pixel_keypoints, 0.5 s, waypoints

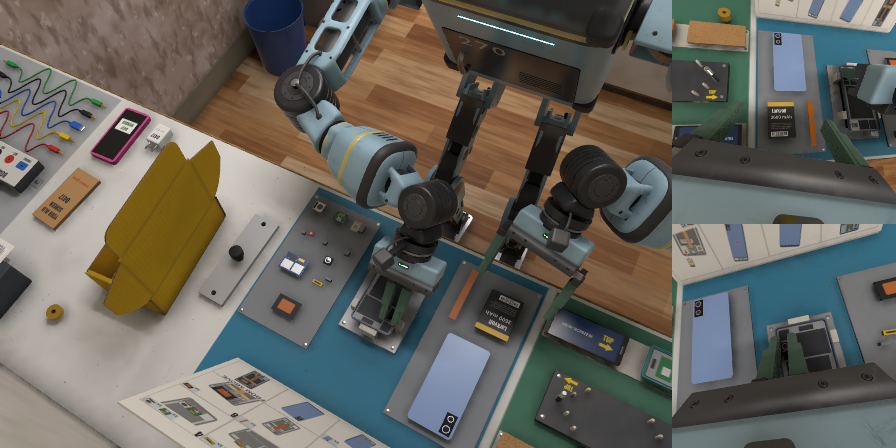R 92 151 981, -23 87 43, -86 -39 33, 11. L 285 100 916, -35 80 48, -73 -56 40, 110. Base. Camera 1836, -11 -48 -87

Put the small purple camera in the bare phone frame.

R574542500566642498541624503 L720503500 B500500500
